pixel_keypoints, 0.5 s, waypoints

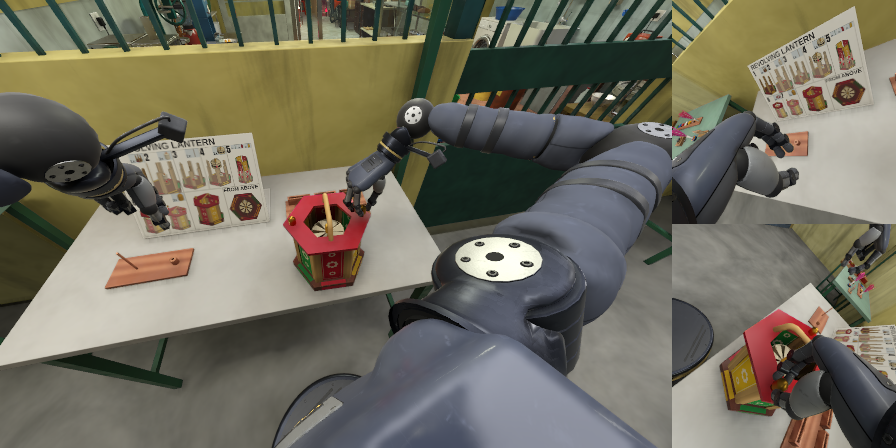R 67 -39 555, -1 66 75, -92 30 -27, 10, tips 15 33 124, 24 57 125, 6 59 125, -10 43 56, -22 42 51. L -317 -13 404, 0 66 75, 65 57 -50, 21, tips 15 -29 125, 23 -64 126, 7 -65 126, -10 -41 66, -22 -39 59. Base. Camera 610, 0 -66 -75

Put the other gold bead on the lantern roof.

R531417509529476506523479510t501509497i499494498m499495498r500500500l500500500 L274401500t500500500i500500500m500501500r500500500l500500500 B500500500
